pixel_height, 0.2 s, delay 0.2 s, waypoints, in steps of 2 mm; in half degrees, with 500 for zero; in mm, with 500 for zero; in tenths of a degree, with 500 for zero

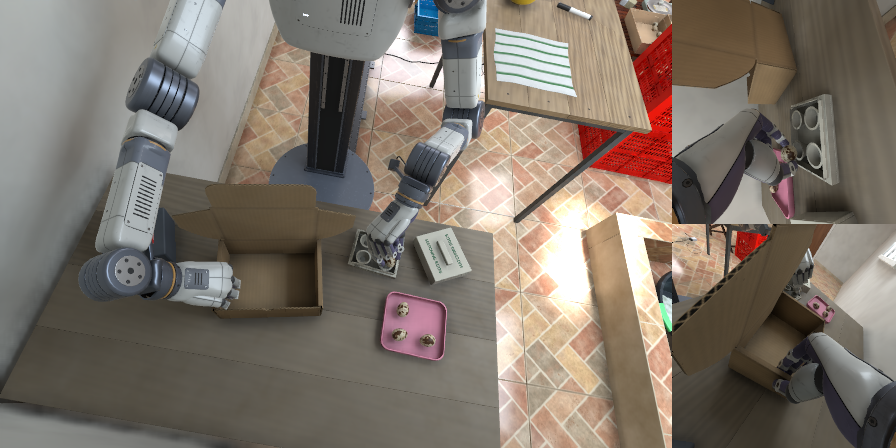R -166 712 205, -1 99 14, 100 0 7, 4, tips 15 34 125, 21 53 126, 4 53 126, -13 54 120, -27 52 109. L 181 740 275, 25 80 -54, 91 0 42, 15, tips 15 -24 125, 16 -62 126, 7 -45 63, -10 -43 56, -22 -42 50. Base. Camera 1583, 8 90 43, 100 -9 0

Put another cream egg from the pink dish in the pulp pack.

R219281435501499500496t503523492i498486495m500496498r500500500l500498499 L392264430500500500516t500513499i500484499m500500503r500502503l501502503 B500500500
